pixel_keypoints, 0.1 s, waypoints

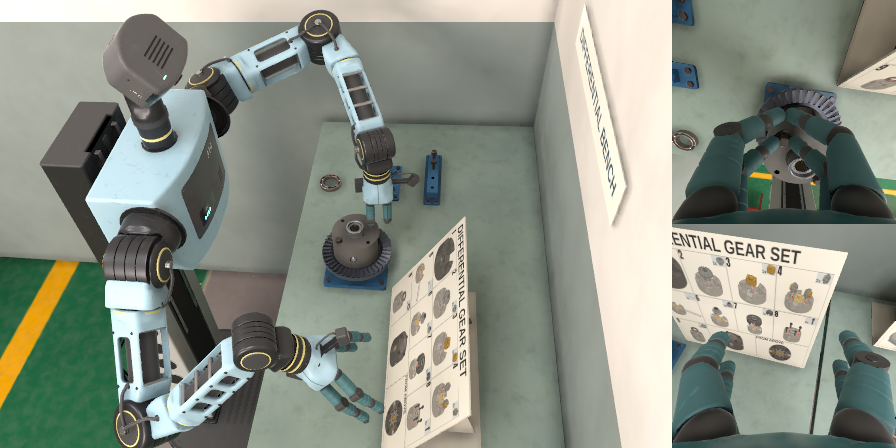R 46 255 1057, 76 36 54, 12 74 -66, 112, tips 18 -66 131, 19 65 131, -19 65 132, -19 -66 131. L 98 -17 1451, 8 66 75, 1 75 -66, 0, tips 18 9 129, 19 -6 129, -19 -13 131, -19 13 131. Base. Camera 1223, -8 -66 -75

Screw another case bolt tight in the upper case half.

R470698500520675498531775502t500500500i500500500m500499500r500501500 L538440496537499497542491495t500499500i500501500m500507498r500493498 B500500500
